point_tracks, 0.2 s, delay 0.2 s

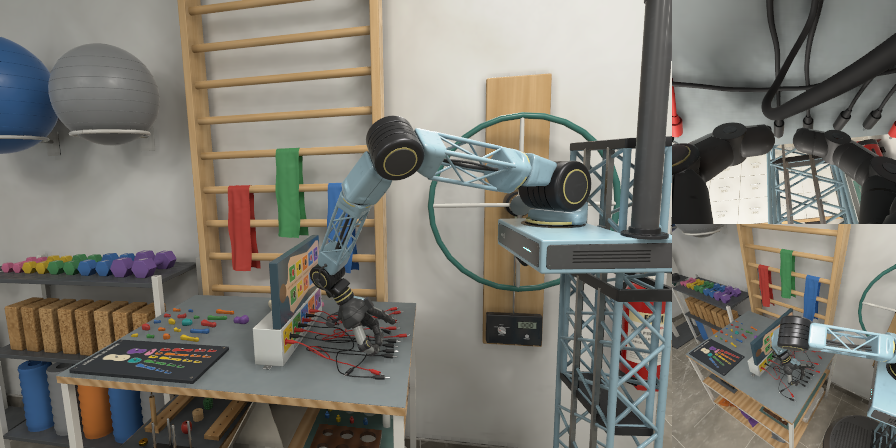R 130 376 1282, 56 83 5, 30 -26 92, 15, tips 0 -20 158, 30 125 157, 0 18 160, -30 124 157. Camera 1394, -4 -99 -15
0: (355.7, 314.2, 1.276)
1: (376.3, 349.5, 1.266)
2: (378.8, 343.4, 1.298)
3: (0.000, -0.020, 0.158)
4: (0.030, 0.125, 0.157)
5: (0.000, 0.018, 0.160)
6: (-0.030, 0.124, 0.157)

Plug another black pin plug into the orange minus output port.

0: (358.6, 321.3, 1.278)
1: (379.4, 356.6, 1.267)
2: (381.8, 350.4, 1.299)
3: (0.000, -0.021, 0.158)
4: (0.030, 0.124, 0.157)
5: (0.000, 0.019, 0.160)
